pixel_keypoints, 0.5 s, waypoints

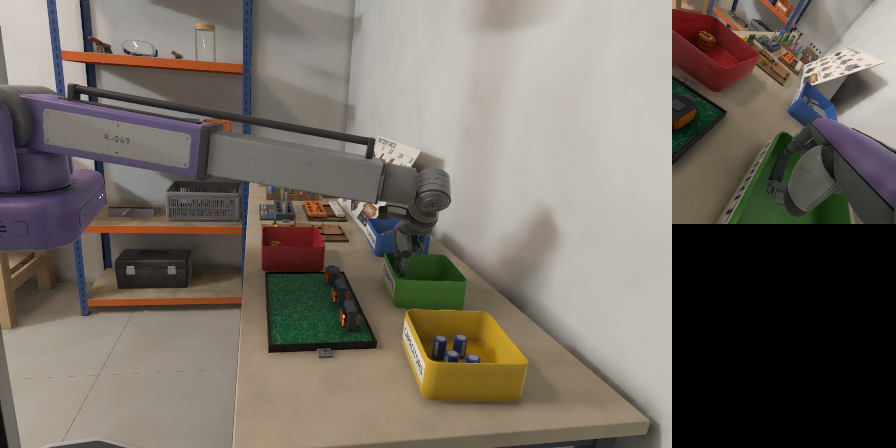R 145 95 996, -7 96 29, -7 -29 95, 14, tips 15 24 122, 15 74 123, 7 32 70, -8 29 64, -17 31 57. Base. Camera 417, 6 -96 -28

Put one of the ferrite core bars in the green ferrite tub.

R567505508561583515560577501t506543477i507452480m500500501r500500499l501500501 B500500500
